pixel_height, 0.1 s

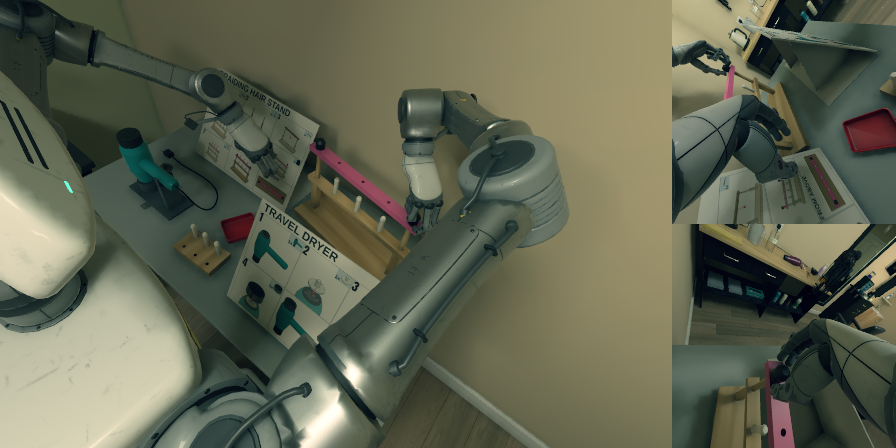R 245 578 490, -1 100 0, 24 1 -97, 38, tips 14 24 134, 26 78 135, 7 78 135, -11 43 71. L -133 660 701, 17 95 26, -76 -4 65, 43, tips 14 -21 134, 25 -80 135, 7 -80 135, -11 -43 71. Base. Camera 861, 9 78 62, 99 -11 0

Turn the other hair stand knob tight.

R415216284500442498499t500500500m500500500r500500500 L260165200500500500501t500500500i501500500r500500499
